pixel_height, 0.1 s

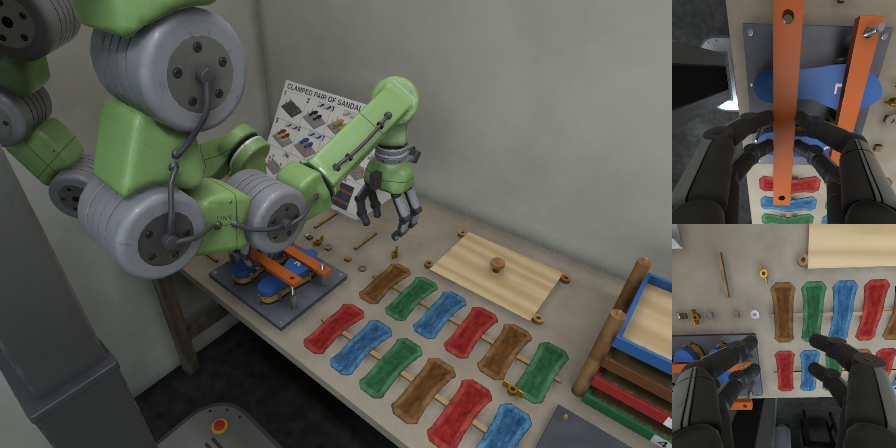R 95 529 730, 0 100 0, 74 0 -67, 55, tips 18 -36 146, 18 35 146, -18 36 147, -18 -36 147. L -175 614 730, -1 100 0, 66 0 75, 18, tips 18 17 146, 18 -17 146, -18 -17 146, -18 17 146. Base. Camera 709, -1 59 81, 100 1 0

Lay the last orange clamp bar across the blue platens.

R385222180500500500501t500500500i500500500m500500500r500500500 L258256095500500500485t500486494i500523490m500521492r500478490 B500500500
